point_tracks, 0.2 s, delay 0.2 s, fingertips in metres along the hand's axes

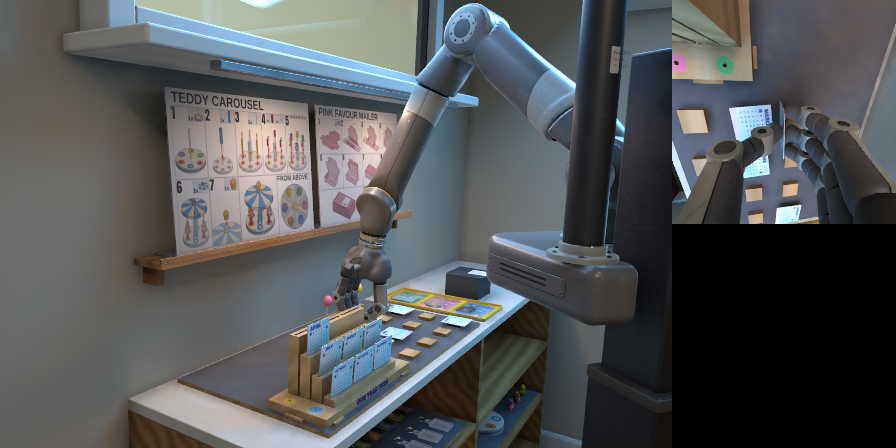R 53 218 1322, -16 96 23, -82 -26 52, 1, tips 0 -14 176, 30 8 178, 0 11 178, -30 10 178. Base. Camera 478, 3 -99 -14
0: (366.5, 268.1, 1.294)
1: (361.5, 318.2, 1.316)
2: (353.9, 315.1, 1.327)
3 thumb: (0.000, -0.014, 0.176)
4 index: (0.030, 0.008, 0.178)
5 middle: (0.000, 0.011, 0.178)
6 ring: (-0.030, 0.010, 0.178)
base: (0.000, 0.000, 0.000)

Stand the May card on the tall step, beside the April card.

0: (366.7, 265.8, 1.293)
1: (361.6, 316.0, 1.315)
2: (354.4, 313.1, 1.326)
3 thumb: (0.000, -0.008, 0.174)
4 index: (0.030, 0.004, 0.177)
5 middle: (0.000, 0.009, 0.177)
6 ring: (-0.030, 0.009, 0.178)
